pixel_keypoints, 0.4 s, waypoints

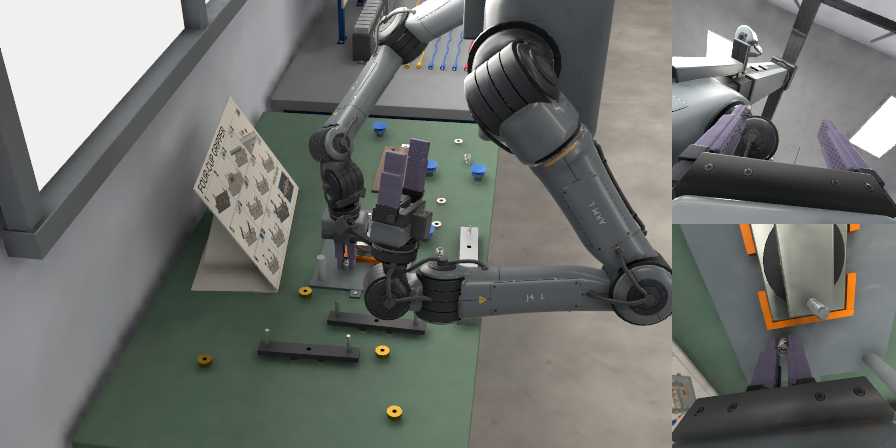R 23 83 1945, 4 83 56, 98 8 -19, 14. L 100 -98 1234, 12 -94 -31, -39 24 -89, 94. Base. Camera 1191, -4 -83 -56

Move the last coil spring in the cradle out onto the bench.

R502458471499528471508528474
